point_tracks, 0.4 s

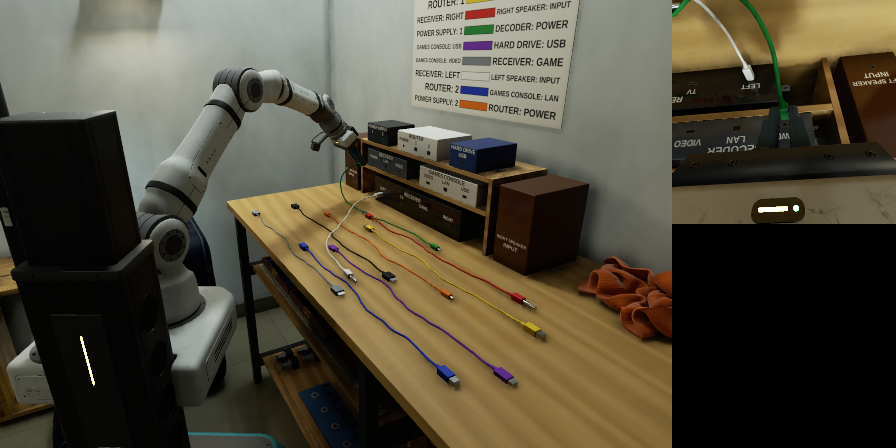R 79 -208 1510, 56 64 53, -44 -31 84, 11. Base. Camera 491, -3 -93 -36
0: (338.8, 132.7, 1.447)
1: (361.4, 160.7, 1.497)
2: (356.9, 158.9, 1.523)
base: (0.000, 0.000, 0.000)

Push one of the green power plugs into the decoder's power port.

0: (340.1, 132.9, 1.449)
1: (361.9, 160.5, 1.503)
2: (359.0, 159.3, 1.520)
